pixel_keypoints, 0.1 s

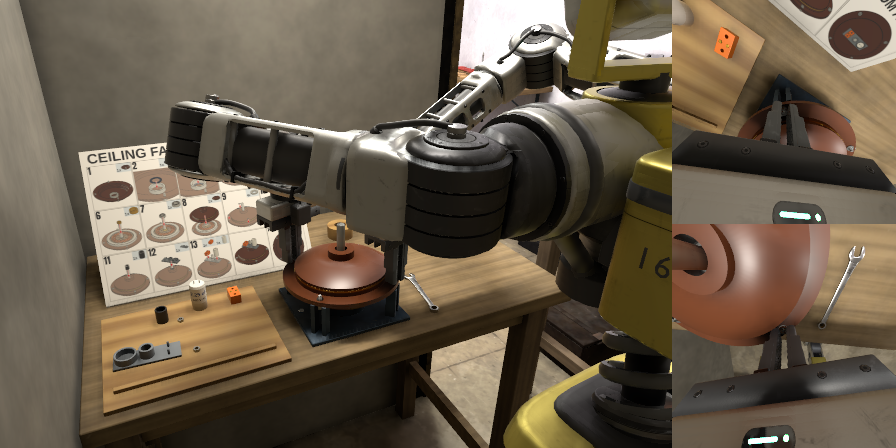R 103 89 873, 1 90 43, 73 -30 61, 9. L -85 57 945, 1 91 42, 73 -30 62, 9. Base. Camera 542, -1 -91 -42

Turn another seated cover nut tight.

R561481501550581494565566508 L451456499461539502448549496 B500500500
